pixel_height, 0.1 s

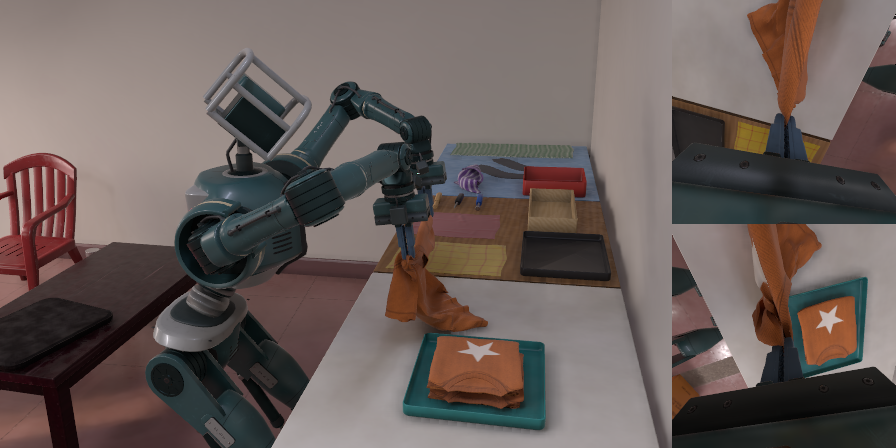R 135 552 1492, 14 99 -3, 96 -14 -25, 4. L 210 553 1778, 14 99 -4, -95 15 26, 3. Base. Camera 781, -1 31 95, 100 3 0

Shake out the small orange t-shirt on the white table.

R400259215500501504497 L421217215501500504497 B500500500
